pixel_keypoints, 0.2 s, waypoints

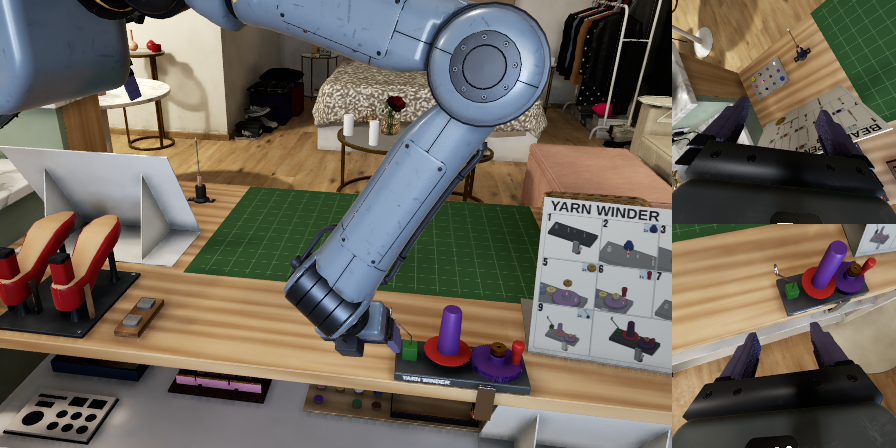R 54 182 842, 31 46 83, 94 -2 -34, 70. L -502 -339 1274, -2 50 86, 61 69 -39, 94. Base. Camera 661, 2 -90 -43

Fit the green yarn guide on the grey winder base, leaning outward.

done
